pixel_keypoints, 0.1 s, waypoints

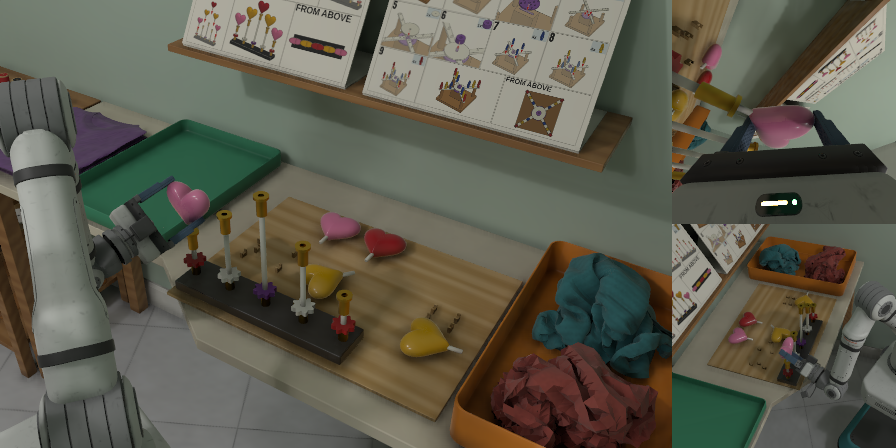R -284 -40 1297, 72 -56 41, -57 -81 -12, 82. Base. Camera 1685, 2 -82 -57

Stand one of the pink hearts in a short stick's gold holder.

R294525503362499502333440502 B500500500
